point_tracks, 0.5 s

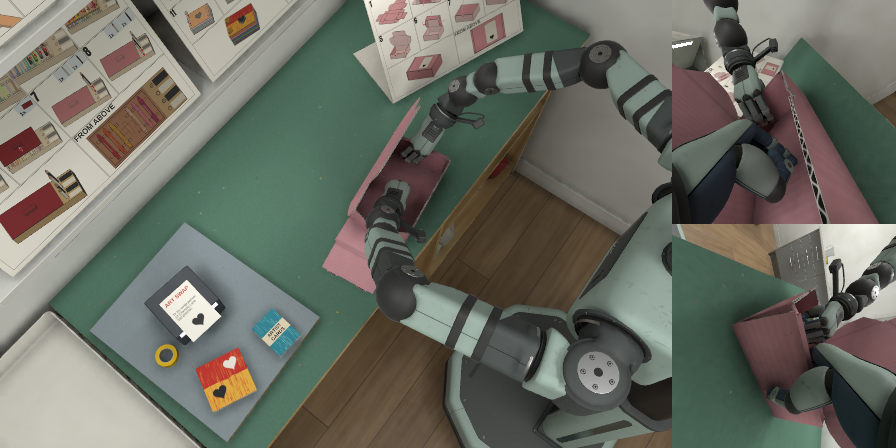R 187 -170 1478, -35 23 91, -47 79 -39, 10, tips 12 29 104, 17 51 105, 3 51 105, -10 50 102. L 152 -51 1441, 10 23 97, -27 94 -19, 0, tips 18 -37 68, 15 -38 103, 5 -37 62, -9 -34 56. Base. Camera 2119, -4 -40 -92
0: (436.9, 134.9, 1.369)
1: (414.7, 148.4, 1.484)
2: (409.6, 157.5, 1.472)
3: (0.012, 0.029, 0.104)
4: (0.017, 0.051, 0.105)
5: (0.003, 0.051, 0.105)
6: (-0.010, 0.050, 0.102)
10: (399.3, 187.3, 1.325)
11: (398.3, 205.6, 1.439)
12: (400.4, 197.7, 1.443)
13: (0.018, -0.037, 0.068)
14: (0.015, -0.038, 0.103)
15: (0.005, -0.037, 0.062)
16: (-0.009, -0.034, 0.056)
base: (0.000, 0.000, 0.000)

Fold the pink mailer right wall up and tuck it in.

0: (444.9, 132.2, 1.381)
1: (412.1, 149.3, 1.481)
2: (408.8, 154.3, 1.469)
3: (0.012, 0.042, 0.100)
4: (0.017, 0.046, 0.104)
5: (0.003, 0.049, 0.104)
6: (-0.010, 0.048, 0.101)
10: (399.3, 190.5, 1.335)
11: (398.3, 209.2, 1.448)
12: (400.3, 201.4, 1.453)
14: (0.012, -0.051, 0.107)
15: (0.005, -0.036, 0.063)
